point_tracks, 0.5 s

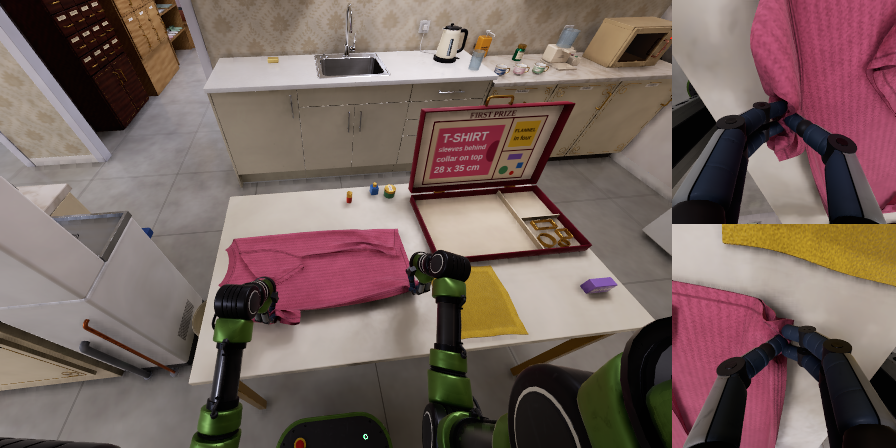R 257 206 869, 0 66 75, 38 69 -61, 0, tips 0 -5 145, 12 6 147, -12 4 146. L -194 264 783, 0 66 75, 24 -73 64, 0, tips 0 8 144, 12 -5 146, -12 -5 146. Base. Head -6 49. Camera 847, 0 -66 -75
0: (421.6, 265.8, 0.779)
1: (411.1, 282.8, 0.875)
2: (414.5, 287.9, 0.863)
3: (0.000, -0.005, 0.145)
4: (0.012, 0.006, 0.147)
5: (-0.012, 0.004, 0.146)
10: (261.2, 293.1, 0.693)
11: (271.0, 308.5, 0.790)
12: (268.3, 314.9, 0.777)
13: (0.000, 0.008, 0.144)
14: (0.012, -0.005, 0.146)
15: (-0.012, -0.005, 0.146)
base: (0.000, 0.000, 0.000)
head: (-0.099, 0.851)

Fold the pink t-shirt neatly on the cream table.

0: (421.2, 260.0, 0.783)
1: (410.8, 277.6, 0.879)
2: (414.2, 282.6, 0.867)
3: (0.000, 0.024, 0.127)
4: (0.012, -0.018, 0.134)
5: (-0.012, -0.017, 0.134)
10: (258.6, 264.8, 0.693)
11: (268.8, 283.7, 0.789)
12: (265.9, 289.6, 0.776)
13: (0.000, -0.019, 0.128)
14: (0.012, 0.017, 0.134)
15: (-0.012, 0.018, 0.134)
